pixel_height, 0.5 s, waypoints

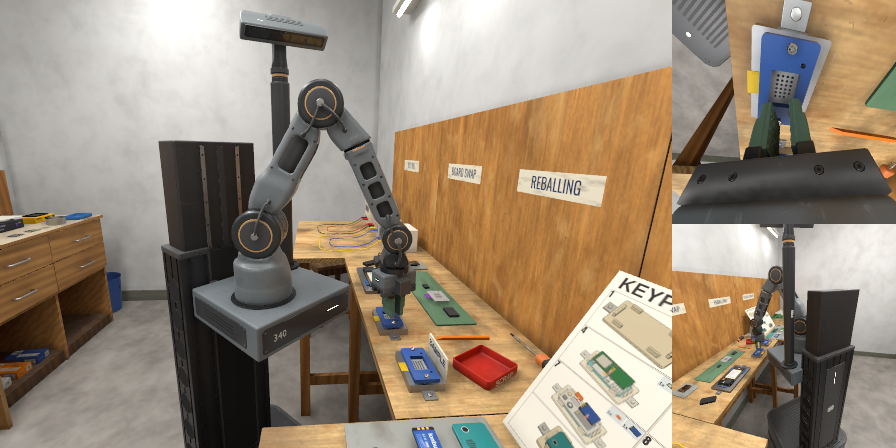R 146 381 732, 2 100 0, 90 -2 43, 15. Base. Camera 434, 0 22 98, 100 -1 0

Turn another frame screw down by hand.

R398318044498428500500 B500500500
